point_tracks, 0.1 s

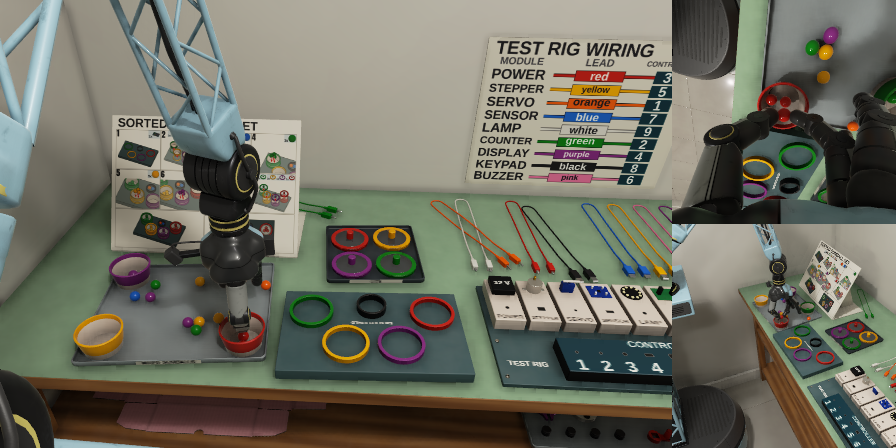R -163 153 870, 0 84 54, -18 -53 83, 14, tips 0 -19 176, 30 98 175, 0 18 178, -30 94 177. Camera 679, 1 -84 -54
0: (233.0, 255.7, 0.805)
1: (240.6, 318.7, 0.856)
2: (240.1, 305.4, 0.884)
3: (0.000, -0.019, 0.176)
4: (0.030, 0.098, 0.175)
5: (0.000, 0.018, 0.178)
6: (-0.030, 0.094, 0.177)

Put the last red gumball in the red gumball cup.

0: (233.0, 261.6, 0.808)
1: (240.0, 320.9, 0.866)
2: (239.7, 312.8, 0.882)
3: (0.000, -0.017, 0.175)
4: (0.030, 0.097, 0.175)
5: (0.000, 0.015, 0.177)
